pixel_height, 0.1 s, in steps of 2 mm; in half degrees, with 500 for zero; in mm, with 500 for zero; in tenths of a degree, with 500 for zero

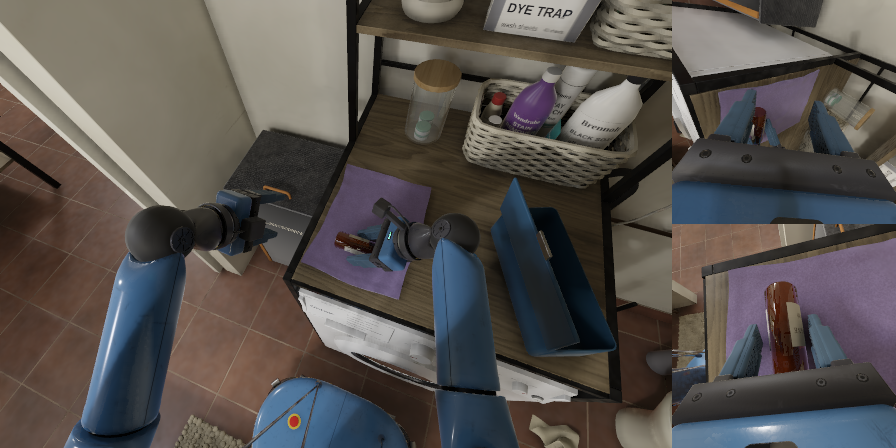R 21 594 276, -65 71 26, 38 0 93, 56. L -148 481 296, 37 73 57, 27 -67 69, 64. Base. Camera 1555, -5 87 49, 100 5 0

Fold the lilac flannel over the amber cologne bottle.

R359242494499500491490 L271214537500500500500 B500500500
